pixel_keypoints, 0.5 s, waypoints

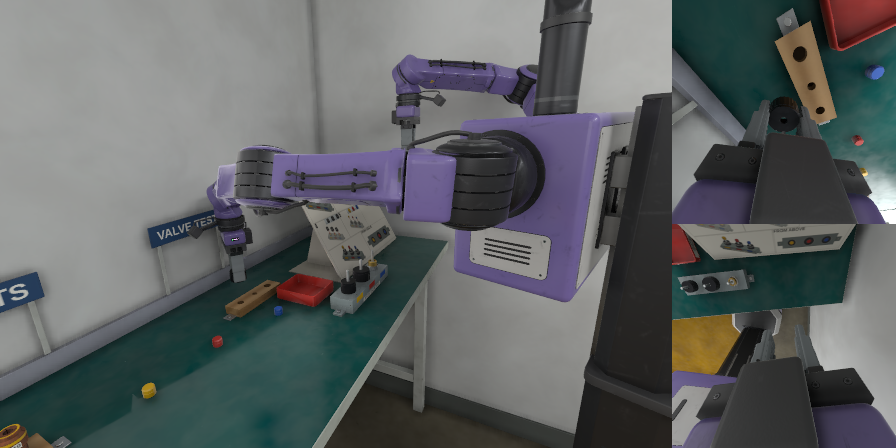R 211 -214 972, 5 96 28, 41 -27 87, 31. L -256 128 867, 4 96 28, 42 24 -88, 40. Base. Camera 419, -5 -96 -27

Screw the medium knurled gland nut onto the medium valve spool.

R571325500 L445474511457540535440539487 B500500500
